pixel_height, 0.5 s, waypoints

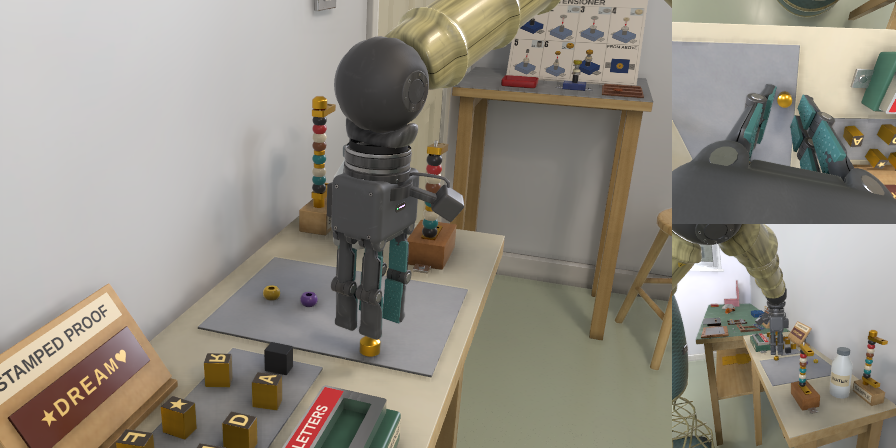R 42 346 651, -1 100 -1, -58 -1 -82, 32. Camera 399, 1 36 93, 100 -2 0

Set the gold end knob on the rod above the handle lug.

R371333022500500499500
